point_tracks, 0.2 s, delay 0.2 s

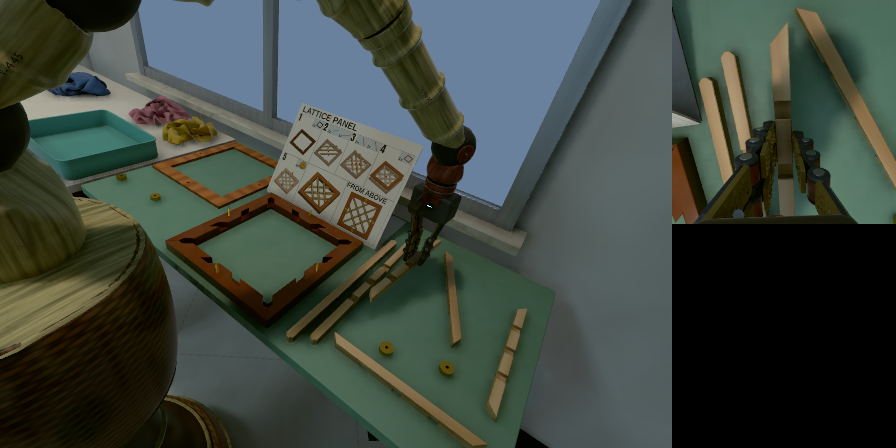R 194 74 803, -12 81 57, 73 46 -50, 17. Base. Camera 567, 12 -81 -57
0: (429.6, 212.3, 0.734)
1: (409.2, 249.7, 0.812)
2: (422.4, 257.6, 0.793)
base: (0.000, 0.000, 0.000)

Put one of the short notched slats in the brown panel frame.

0: (392.0, 197.8, 0.735)
1: (377.7, 237.1, 0.813)
2: (385.1, 243.8, 0.794)
